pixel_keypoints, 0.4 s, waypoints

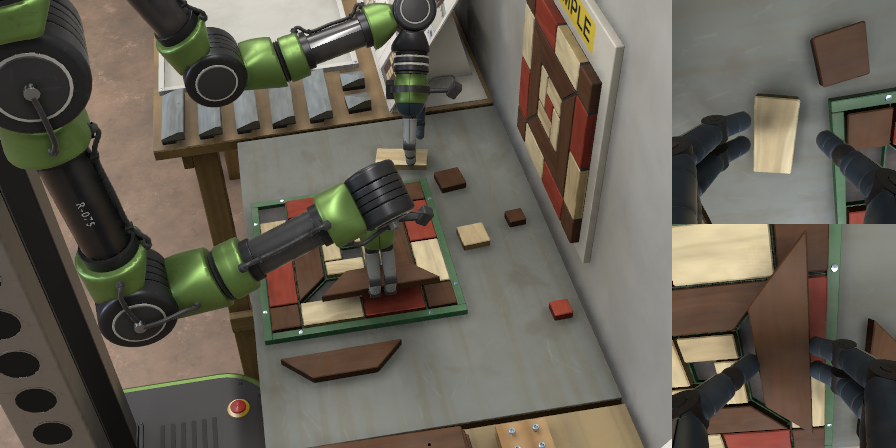R 64 76 1429, 8 72 69, 14 68 -72, 40, tips 0 -29 145, 12 28 146, -12 28 146. L 135 -141 1659, 7 73 68, -13 69 -72, 55, tips 0 37 146, 12 -36 146, -12 -36 146. Base. Camera 1107, -8 -72 -69

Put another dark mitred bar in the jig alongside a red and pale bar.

R515482516517550511522581520t500509498i500493498m500492499 L576293503576397502579354504t500500500i500500500m500501500 B500500500
